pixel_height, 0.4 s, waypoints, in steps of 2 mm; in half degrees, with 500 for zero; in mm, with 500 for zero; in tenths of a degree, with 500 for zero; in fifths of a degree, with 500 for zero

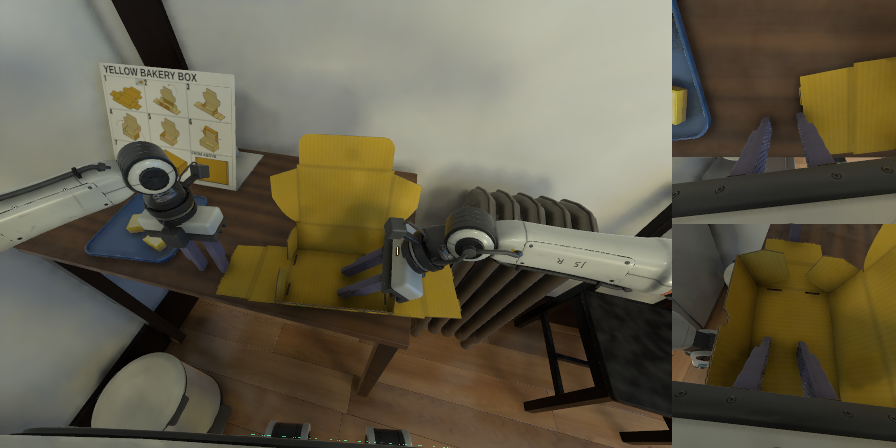R 22 468 253, -64 76 12, 18 0 98, 40. L -274 475 299, -1 100 0, 100 1 -10, 39. Base. Head 3 49. Camera 1268, 0 75 66, 100 0 0

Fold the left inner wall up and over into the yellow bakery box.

R346283395499500498501 L214257409499500469501 B500500500 E501500
